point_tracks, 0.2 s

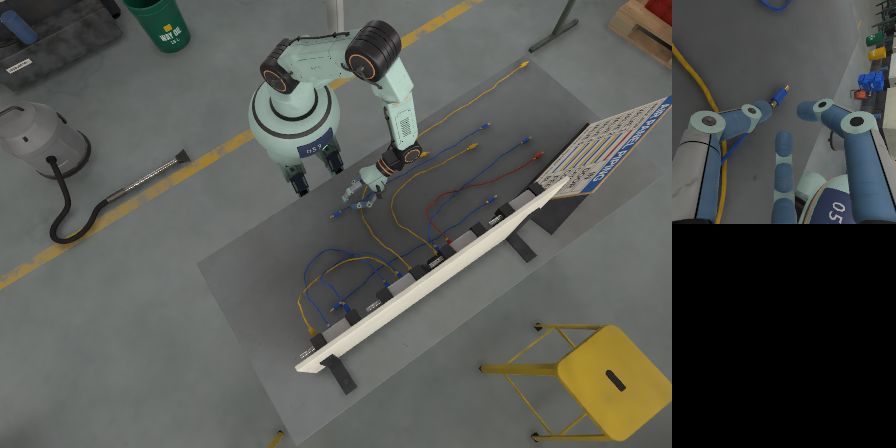R 45 -76 1296, -66 61 44, -71 -69 -11, 29, tips 0 -22 147, 19 11 147, -19 11 147. Base. Camera 2083, -8 -36 -93
0: (374.5, 175.5, 1.243)
1: (354.0, 205.0, 1.298)
2: (343.4, 194.6, 1.293)
3: (0.000, -0.022, 0.147)
4: (0.019, 0.011, 0.147)
5: (-0.019, 0.011, 0.147)
base: (0.000, 0.000, 0.000)

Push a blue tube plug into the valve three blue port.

0: (373.3, 176.3, 1.244)
1: (352.9, 205.8, 1.299)
2: (342.2, 195.4, 1.294)
4: (0.019, 0.012, 0.147)
5: (-0.020, 0.012, 0.147)
